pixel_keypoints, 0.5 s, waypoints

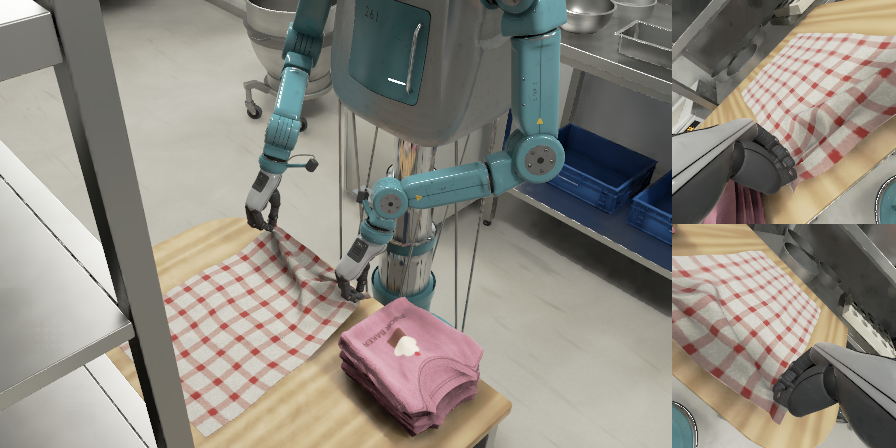R -150 0 1590, 16 68 72, -72 58 -38, 0, tips 15 47 122, 20 54 124, 4 55 124. L 46 135 1421, 16 68 72, 73 -57 38, 0, tips 16 -42 123, 21 -57 125, 4 -55 124. Base. Camera 1848, 0 -78 -62

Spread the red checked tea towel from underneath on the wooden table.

R424452508440502508433509508t503517492i500486494m501493497 L515550508526600508520608509t502479490i499516493m500507496 B500500500
